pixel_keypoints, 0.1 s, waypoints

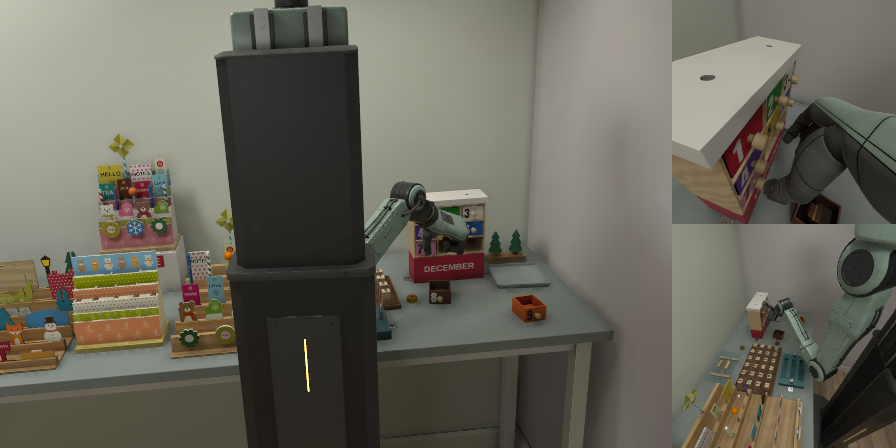R 295 68 1797, -1 69 73, 99 -7 8, 43, tips 19 13 149, 19 99 150, 8 52 90, -13 48 80. Base. Camera 781, -5 -94 -33

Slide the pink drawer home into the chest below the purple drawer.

R613491497594538497620536498t500499500i500500500m500500500r500500499 B500500500
